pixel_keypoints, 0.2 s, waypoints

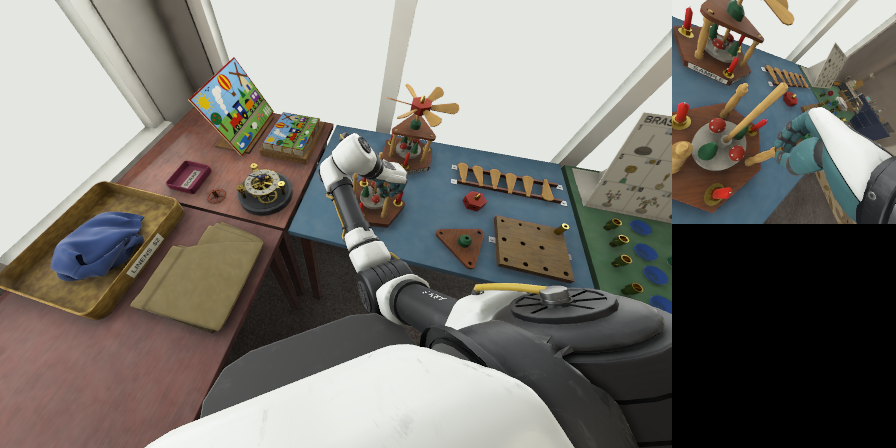R 157 -95 767, 13 59 80, 92 -36 11, 0, tips 14 39 124, 23 55 125, 6 52 124, -10 43 56, -22 42 51. Base. Camera 732, 0 -55 -83

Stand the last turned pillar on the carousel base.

R553409513548457510554454510t502509497i499495498m500497499r500500500l500500500 B500500500
